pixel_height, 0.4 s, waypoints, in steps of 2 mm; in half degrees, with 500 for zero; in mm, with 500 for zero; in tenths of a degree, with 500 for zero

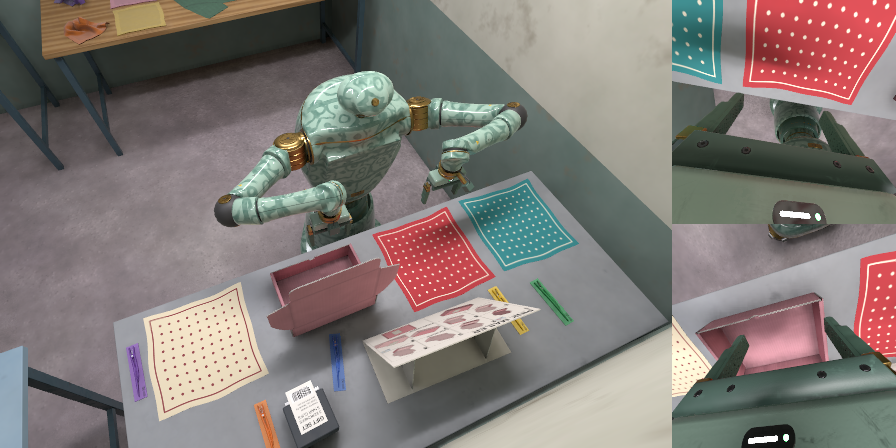R -10 1062 650, 0 100 0, 93 0 36, 106. L 359 1058 812, 0 100 0, -93 0 -36, 106. Base. Camera 2039, 1 84 55, 100 -1 0

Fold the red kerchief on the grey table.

R345235486500532500492 L444198487500533500492 B500500500
